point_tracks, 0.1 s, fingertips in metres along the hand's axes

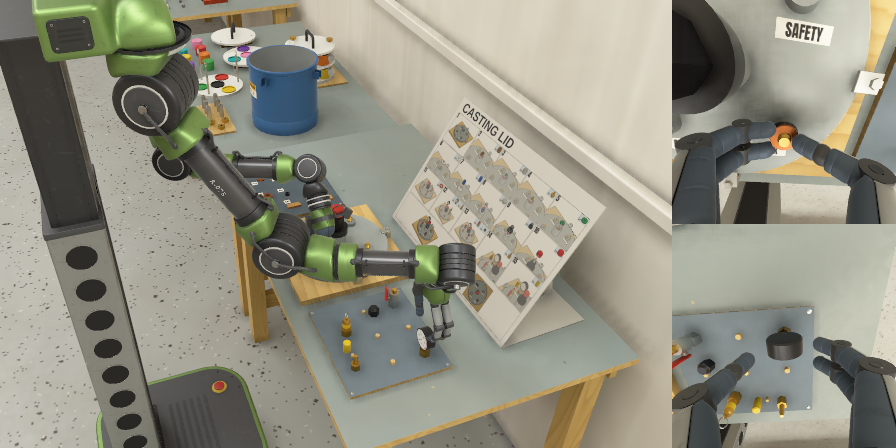R 205 218 1472, 0 80 60, 38 56 -74, 63, tips 0 -41 145, 12 40 147, -12 40 146. L -34 85 1734, 1 82 57, 39 52 -76, 16, tips 0 16 129, 12 -16 131, -12 -17 131. Base. Camera 1987, 1 -80 -60
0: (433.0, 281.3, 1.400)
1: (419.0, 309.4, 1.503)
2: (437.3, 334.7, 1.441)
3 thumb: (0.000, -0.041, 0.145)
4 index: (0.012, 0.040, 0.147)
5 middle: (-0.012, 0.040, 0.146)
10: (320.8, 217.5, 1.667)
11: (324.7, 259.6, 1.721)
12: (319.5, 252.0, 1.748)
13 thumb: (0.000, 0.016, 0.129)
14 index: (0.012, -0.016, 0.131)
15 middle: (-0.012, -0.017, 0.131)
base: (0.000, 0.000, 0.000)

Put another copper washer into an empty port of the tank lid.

0: (432.8, 281.2, 1.400)
1: (418.9, 309.4, 1.503)
2: (437.2, 334.6, 1.441)
10: (320.8, 218.8, 1.669)
11: (323.6, 259.1, 1.729)
12: (320.6, 254.7, 1.745)
13 thumb: (0.000, 0.013, 0.128)
14 index: (0.012, -0.013, 0.130)
15 middle: (-0.012, -0.014, 0.130)
